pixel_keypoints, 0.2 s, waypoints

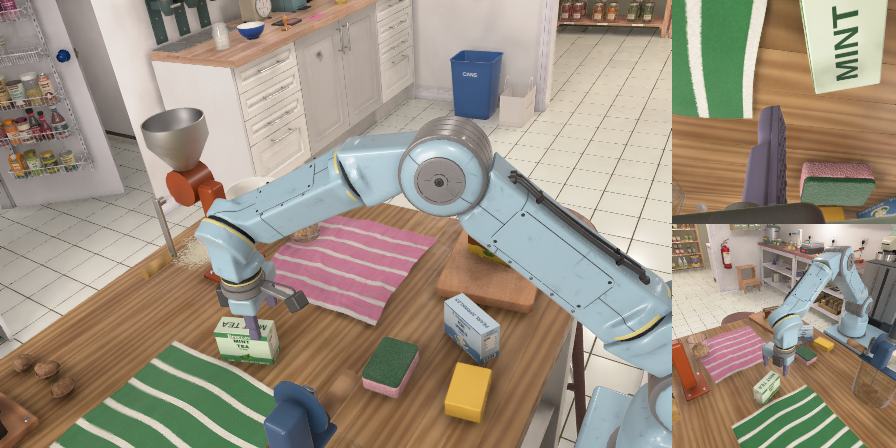R -129 172 905, 11 84 53, 22 -54 81, 72. Camera 1624, -11 -84 -53

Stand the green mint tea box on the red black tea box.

R394586538
